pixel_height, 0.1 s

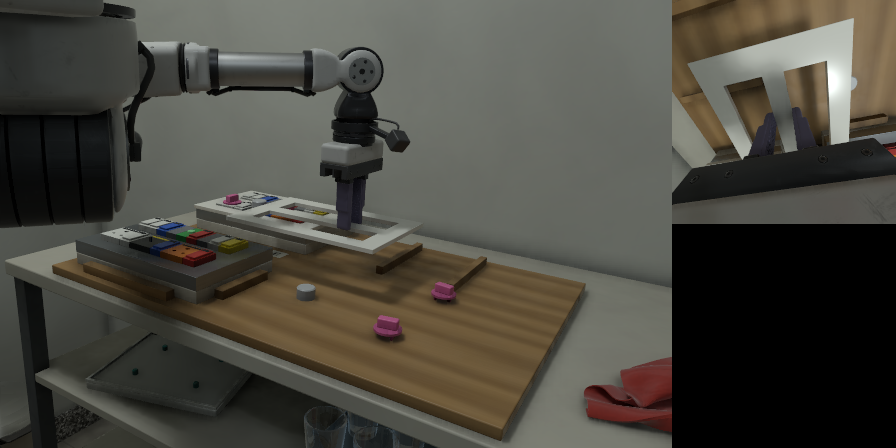R 32 233 855, 0 100 0, -53 0 -85, 24. Base. Camera 339, 1 27 96, 100 -5 0

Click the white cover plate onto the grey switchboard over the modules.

R310218106499500500476
